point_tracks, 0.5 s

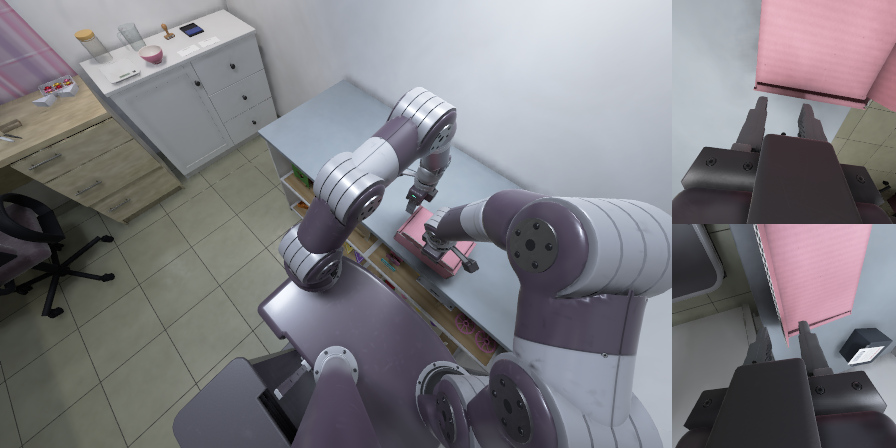R 308 88 673, 34 38 86, 66 -75 7, 36. L 282 -66 811, 4 48 87, -68 65 -33, 40. Base. Camera 790, 0 -45 -89
0: (440.1, 239.7, 0.570)
1: (431.4, 259.2, 0.671)
2: (443.1, 245.1, 0.675)
10: (422.9, 183.6, 0.706)
11: (408.2, 210.0, 0.801)
12: (417.7, 199.5, 0.821)
base: (0.000, 0.000, 0.000)

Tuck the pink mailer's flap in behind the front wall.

0: (435.5, 243.4, 0.606)
1: (429.3, 259.8, 0.708)
2: (437.7, 249.7, 0.711)
10: (422.4, 187.6, 0.711)
11: (407.8, 213.3, 0.806)
12: (417.3, 202.8, 0.826)
